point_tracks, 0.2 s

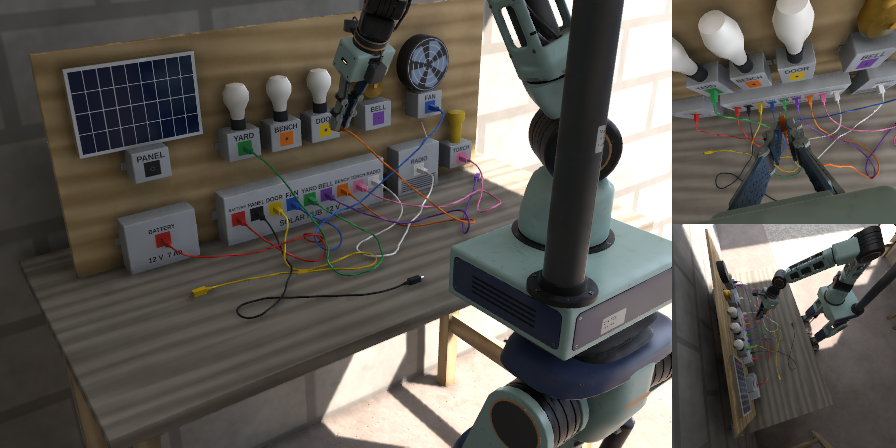R 10 -215 1412, -28 65 70, 77 -28 57, 11. Base. Camera 684, -3 -90 -43
0: (357.6, 70.1, 1.328)
1: (334.0, 119.2, 1.403)
2: (345.6, 116.2, 1.421)
base: (0.000, 0.000, 0.000)

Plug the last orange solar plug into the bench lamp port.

0: (337.5, 64.3, 1.322)
1: (317.0, 111.6, 1.405)
2: (325.1, 109.8, 1.415)
